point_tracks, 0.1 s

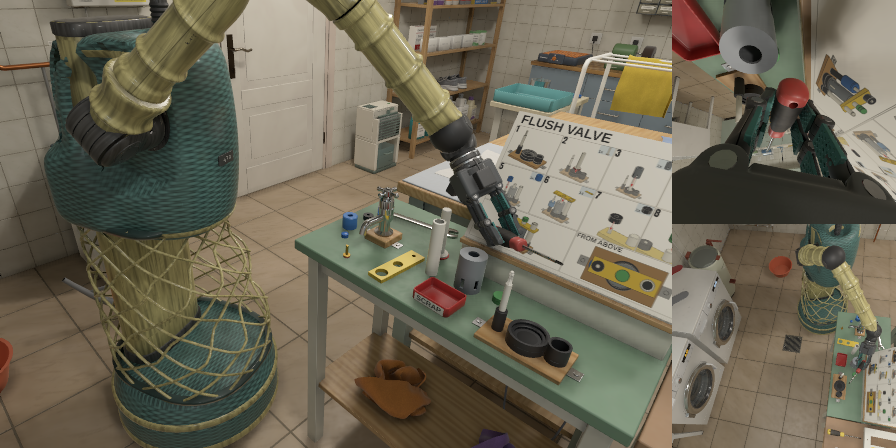R 334 17 902, 42 90 -11, 90 -40 15, 32. Camera 587, 3 -87 -48
0: (473.9, 178.4, 0.915)
1: (489.9, 236.8, 0.898)
2: (511.8, 226.3, 0.906)

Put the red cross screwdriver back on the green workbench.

0: (491.0, 184.0, 0.882)
1: (509.3, 242.6, 0.879)
2: (517.2, 238.8, 0.886)
